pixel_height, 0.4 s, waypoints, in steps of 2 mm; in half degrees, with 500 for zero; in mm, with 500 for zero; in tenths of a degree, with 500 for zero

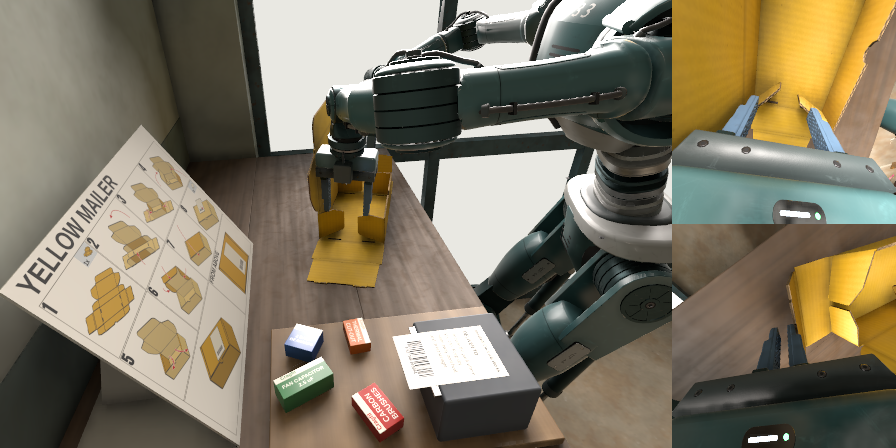R 77 433 1007, -12 91 -39, -17 -40 -90, 12. L 11 404 711, -2 100 5, 97 3 -22, 68. Base. Camera 1296, -1 53 85, 100 3 0

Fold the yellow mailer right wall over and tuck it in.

R368154443495502503501 L347211440500500497501 B500500500
